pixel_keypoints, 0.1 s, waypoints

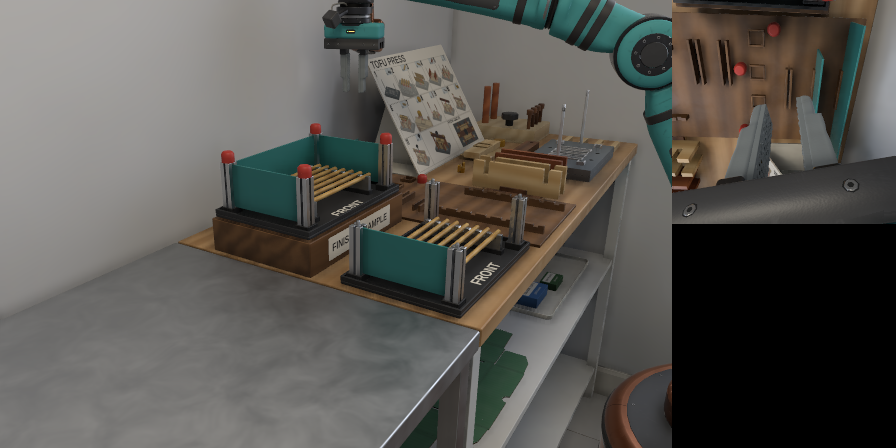R 37 -278 1265, 1 93 36, -95 -11 30, 22. Base. Camera 439, -1 -93 -36

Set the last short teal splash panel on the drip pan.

R511196548521286546503284549 B500500500
